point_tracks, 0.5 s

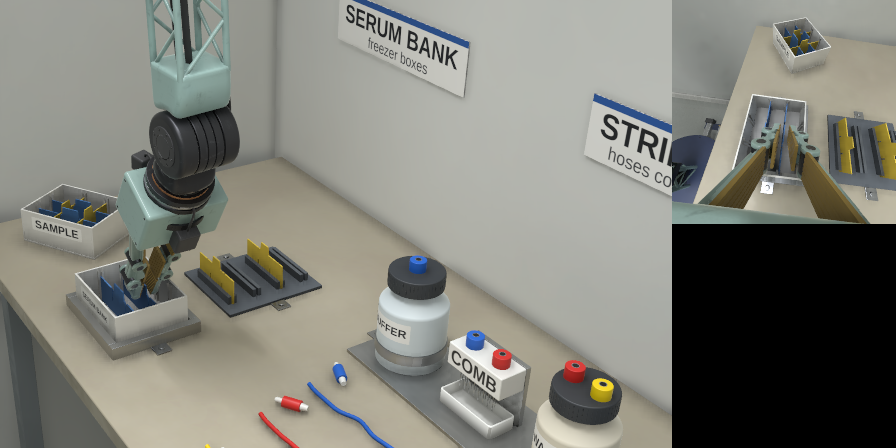R -285 83 1497, -33 56 76, 82 -23 52, 16. Camera 1667, 4 -88 -46
0: (158.5, 234.7, 1.406)
1: (131.5, 282.1, 1.488)
2: (153.7, 275.7, 1.507)

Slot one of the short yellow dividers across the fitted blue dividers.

0: (157.7, 224.7, 1.399)
1: (130.4, 273.3, 1.480)
2: (154.0, 266.5, 1.500)
